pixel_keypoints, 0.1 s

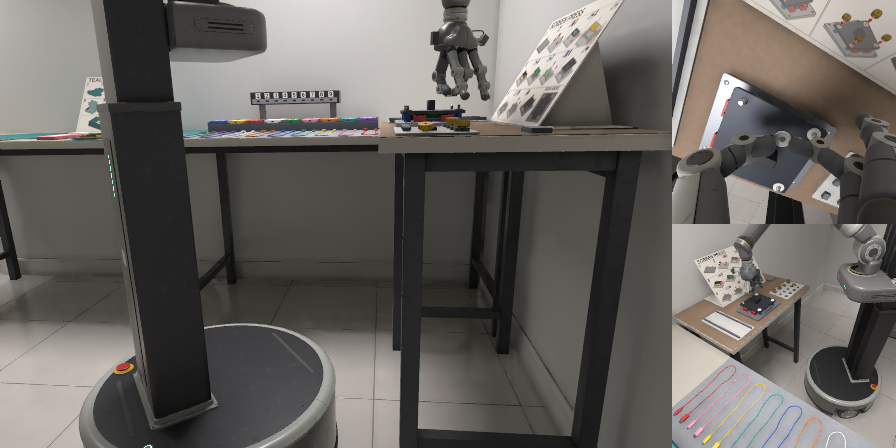R 302 -337 1170, 2 97 25, 32 24 -92, 14, tips 0 -22 158, 30 100 174, 0 15 160, -30 105 172. Base. Camera 909, -2 -97 -26

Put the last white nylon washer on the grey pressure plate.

R616237542612308535616307547t500503498i500500500m500495497r500506496 B500500500
